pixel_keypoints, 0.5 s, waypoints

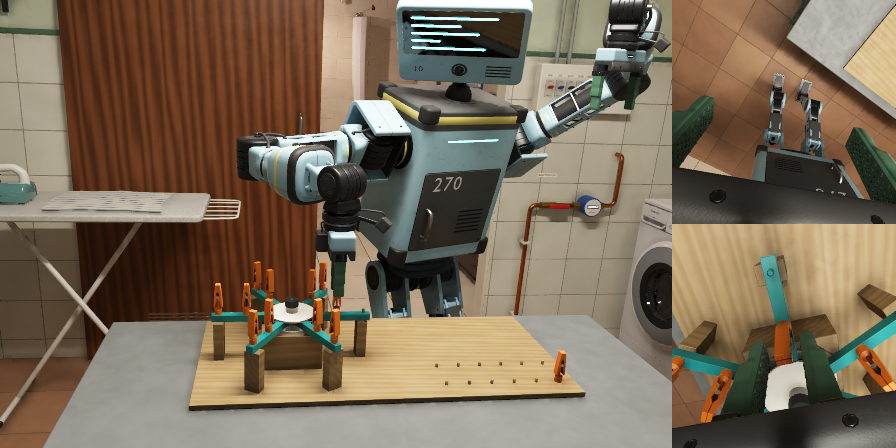R 3 123 1132, -4 96 27, 13 28 -95, 27. L 636 -275 1330, -4 96 27, -88 9 -47, 110. Base. Camera 1445, 4 -96 -27

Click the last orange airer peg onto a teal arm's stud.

R537474480 L783239500 B500500500
